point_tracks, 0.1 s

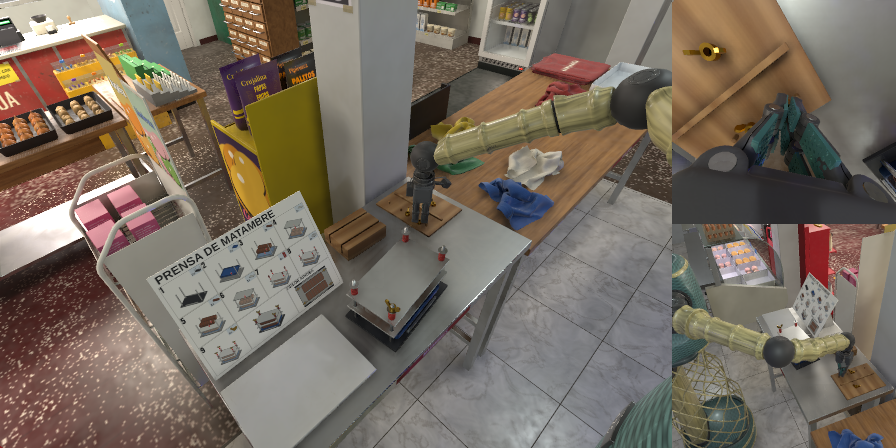R 276 -24 1195, 8 73 68, -18 68 -71, 3. Base. Camera 1722, -8 -72 -69
0: (421.9, 186.7, 1.114)
1: (419.0, 213.5, 1.203)
2: (418.9, 218.2, 1.187)
base: (0.000, 0.000, 0.000)

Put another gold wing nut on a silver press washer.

0: (422.0, 183.8, 1.106)
1: (419.1, 211.2, 1.195)
2: (419.0, 215.3, 1.180)
